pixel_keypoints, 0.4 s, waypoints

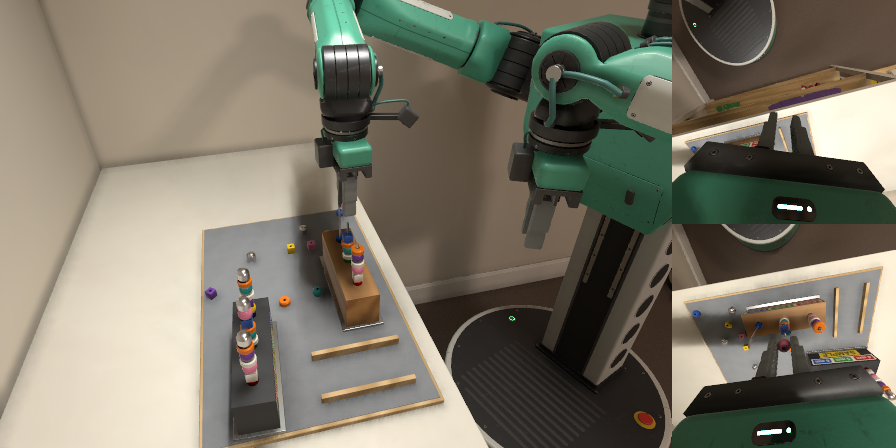R 17 -32 736, 2 82 57, 24 54 -80, 19. L 249 10 579, 2 82 57, -22 56 -80, 20. Camera 587, -3 -82 -57

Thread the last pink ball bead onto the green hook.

R510370504508466501514482506 L719380500696525500693497500
